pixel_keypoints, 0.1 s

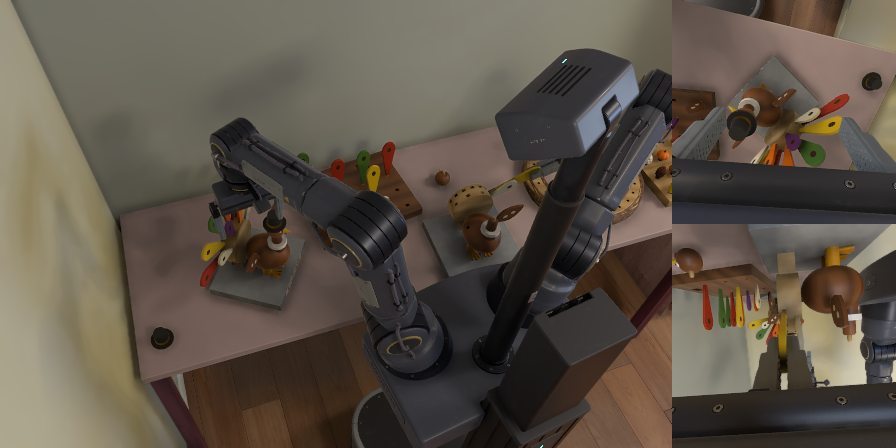R 495 -128 1549, -91 41 10, 28 76 -58, 6. L -171 -3 1235, 1 61 79, -91 34 -25, 110. Base. Camera 1318, 0 -61 -79

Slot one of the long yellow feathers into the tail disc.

R738392499691419498695427501 L407437500384512500444480500 B500500500
